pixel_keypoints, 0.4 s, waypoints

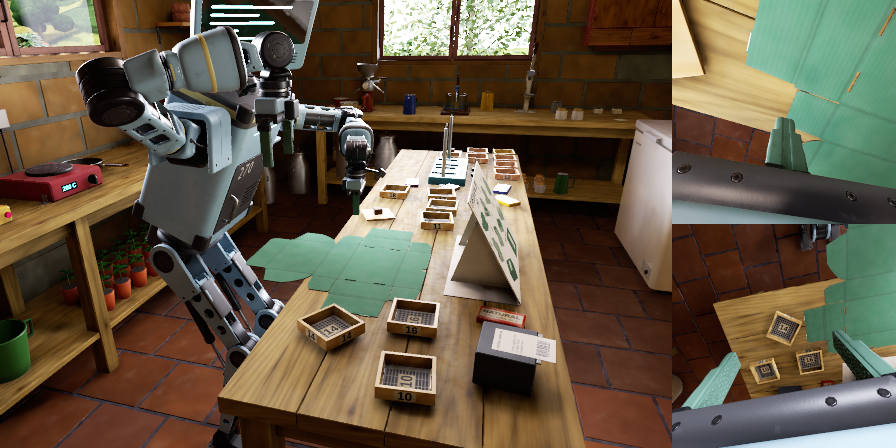R -121 -148 1019, 2 93 37, 25 -36 90, 110. L 69 -44 1629, 2 93 37, -19 36 -91, 0. Base. Camera 1406, -2 -93 -37

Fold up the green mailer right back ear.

R439308500 L519432507519484507520481506 B500500500
